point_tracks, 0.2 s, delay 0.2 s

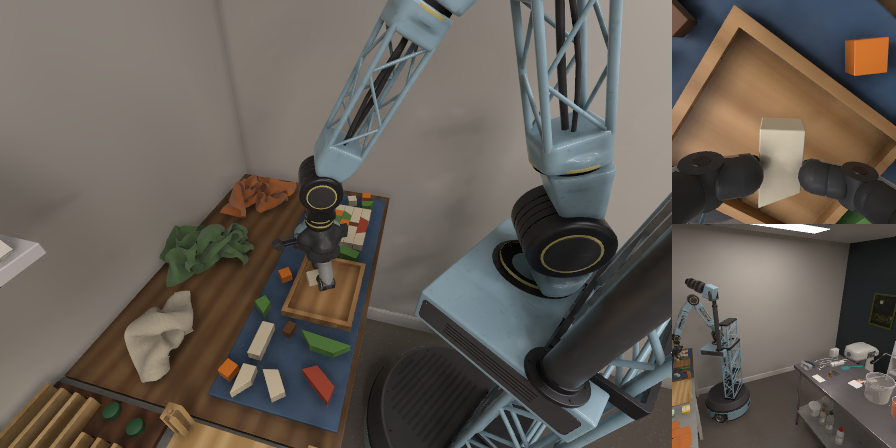R -44 122 767, -5 71 70, -32 -68 66, 22, tips 0 -25 158, 30 106 170, 0 19 160, -30 106 171. Camera 687, 3 -76 -65
0: (318.0, 239.4, 0.683)
1: (319.7, 278.5, 0.754)
2: (315.0, 265.4, 0.781)
3: (0.000, -0.025, 0.158)
4: (0.030, 0.106, 0.170)
5: (0.000, 0.019, 0.160)
6: (-0.030, 0.106, 0.171)

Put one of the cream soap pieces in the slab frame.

0: (338.1, 256.9, 0.651)
1: (338.0, 292.8, 0.728)
2: (328.4, 287.5, 0.737)
3: (0.000, -0.023, 0.157)
5: (0.000, 0.016, 0.159)
6: (-0.030, 0.105, 0.171)
